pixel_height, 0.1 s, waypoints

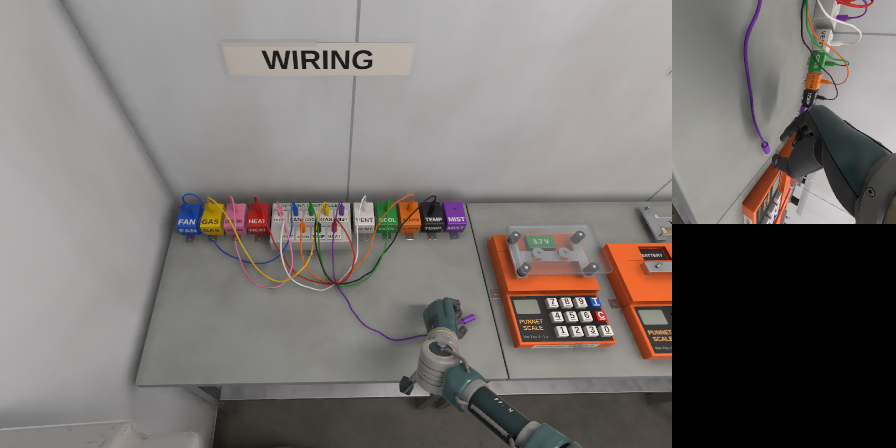R 283 857 292, 75 63 21, -40 17 90, 12, tips 15 28 124, 15 67 126, 6 43 74, -10 40 66, -22 39 59. Base. Camera 910, 1 84 54, 100 -1 0

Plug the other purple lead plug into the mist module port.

R456321043518508505501t501500500i500500500m500500500r500500500l500500500 B500500500
